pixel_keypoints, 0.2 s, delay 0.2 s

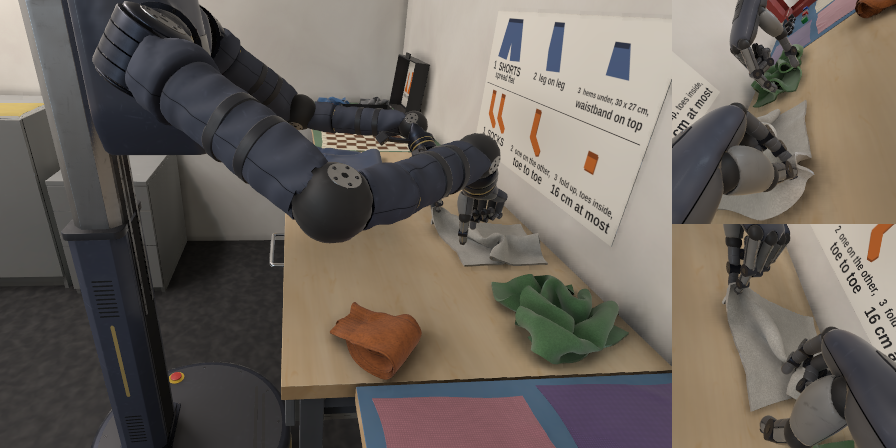R 266 13 893, -1 87 49, 53 -42 74, 32, tips 15 14 124, 15 79 125, 6 43 75, -10 40 66, -21 39 59. L 236 -43 1060, 8 98 17, -36 -13 92, 0, tips 15 -44 125, 16 -60 126, 7 -45 62, -10 -43 56, -22 -42 51. Base. Camera 624, 4 -89 -45

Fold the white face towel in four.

R639437538628527527629507538t500500500i500500500m500500500r500500500l500500500 L594396507594471503600472496t503469485i506532485m500500501r500500500l500500500 B500500500
